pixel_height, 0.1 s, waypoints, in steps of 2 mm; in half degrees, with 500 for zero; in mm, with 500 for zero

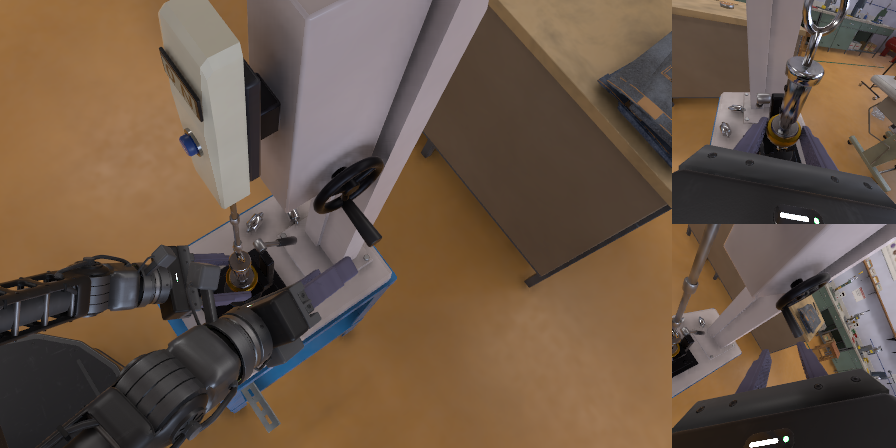R 75 687 184, 64 51 58, 57 -81 8, 46. L -53 1011 262, 80 55 23, 27 0 -96, 56. Camera 1874, 11 93 34, 99 -12 0

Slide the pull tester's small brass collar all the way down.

R343259596501480481500 L241279424500500500487
